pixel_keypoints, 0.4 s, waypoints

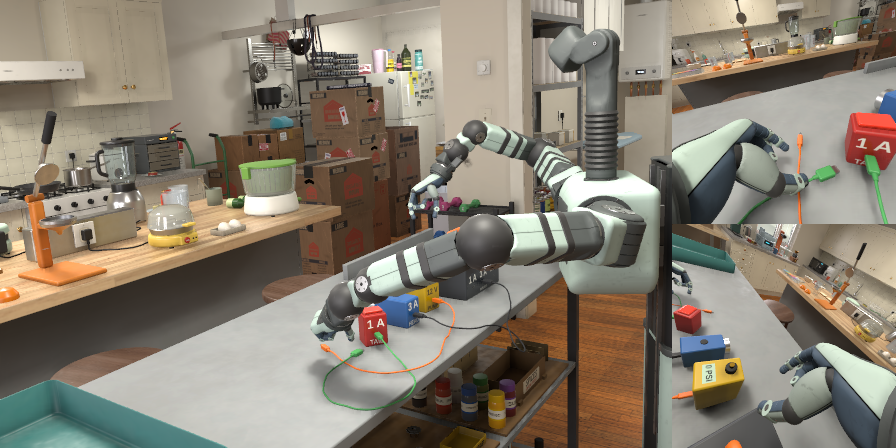R 240 -25 1761, 3 99 -17, -99 6 15, 29, tips 12 11 104, 13 68 106, 5 37 62, -9 34 56. L 8 238 1376, 38 62 69, 85 5 -52, 23, tips 12 -15 105, 13 -64 105, 5 -37 62, -8 -34 55. Base. Camera 573, -7 -98 -20

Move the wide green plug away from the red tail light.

R584421500597484500576486500t501500500i500500500m500500500r500500500 L483638514517684508498678513i499500500m500500500r500500500 B500500500
